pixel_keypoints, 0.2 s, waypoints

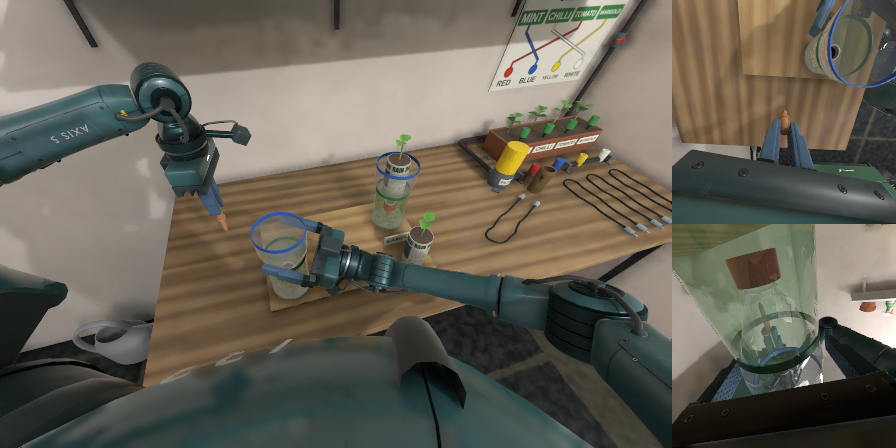R -110 36 501, -96 -28 -10, -15 74 -66, 108. L -233 -36 505, 0 67 74, 11 74 -66, 12. Base. Head 14 48. Camera 1325, 0 -67 -75

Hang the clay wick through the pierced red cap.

R502550501451488505431571497 L353390499378478503381464496
